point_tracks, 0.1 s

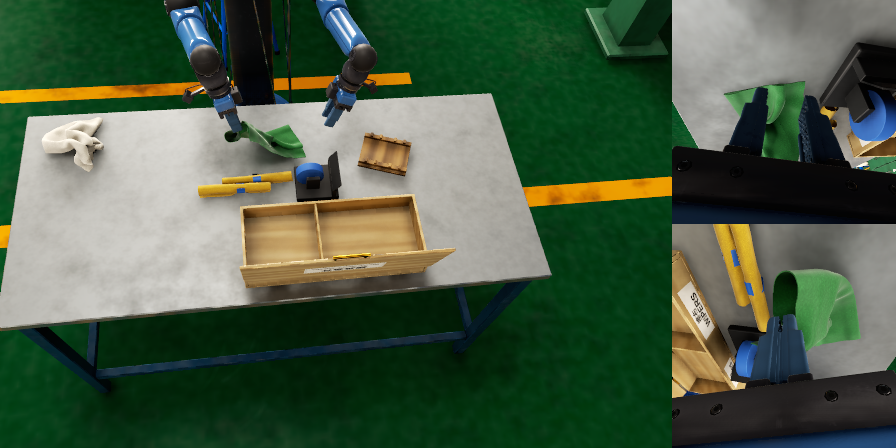R -281 -275 1604, 21 61 76, -26 -71 65, 2. L -22 -316 1704, -43 61 67, 18 78 -60, 32. Base. Camera 2312, 8 -48 -88
0: (219.5, 91.6, 1.513)
1: (235.8, 127.6, 1.597)
2: (234.6, 122.9, 1.611)
10: (345.6, 86.2, 1.625)
11: (329.2, 122.9, 1.689)
12: (326.3, 111.4, 1.720)
base: (0.000, 0.000, 0.000)

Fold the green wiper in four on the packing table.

0: (214.1, 80.4, 1.492)
1: (234.0, 117.8, 1.570)
2: (233.1, 113.9, 1.584)
10: (349.6, 80.7, 1.623)
11: (329.0, 116.9, 1.677)
12: (326.1, 105.9, 1.709)
